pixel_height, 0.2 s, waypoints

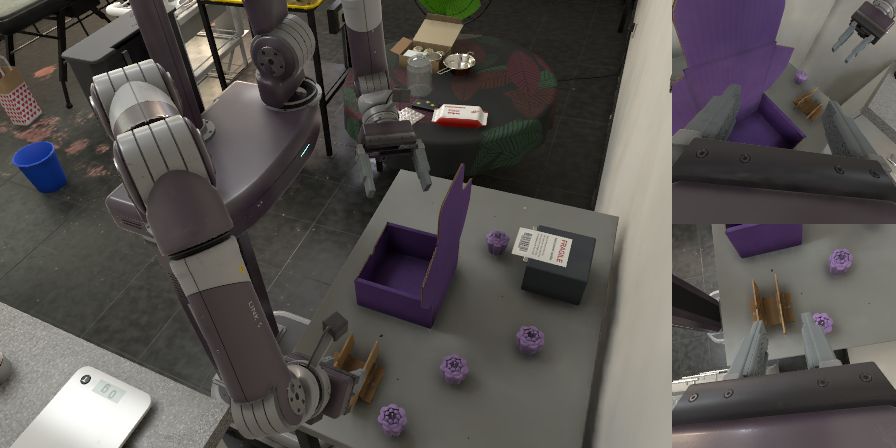R -60 691 387, 29 77 57, 89 -1 -45, 40. L 50 624 714, 15 39 -91, -96 -15 -22, 94. Base. Camera 868, -7 70 71, 100 10 0

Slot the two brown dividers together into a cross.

R341371178 L397184245500500500500 B500500500
